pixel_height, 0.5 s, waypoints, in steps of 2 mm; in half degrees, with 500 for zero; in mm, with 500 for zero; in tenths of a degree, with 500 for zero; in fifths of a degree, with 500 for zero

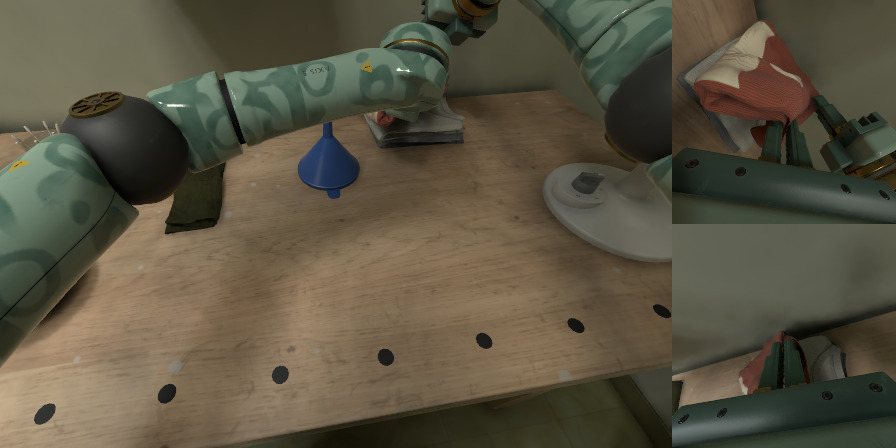R 177 213 633, -23 72 65, 97 19 13, 4. L 139 232 516, 27 43 86, 26 -89 37, 8. Base. Head 0 50. Camera 1237, 0 77 64, 100 0 0

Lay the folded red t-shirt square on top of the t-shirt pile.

R432056500499500500496 L422088495499500501499 B500500500
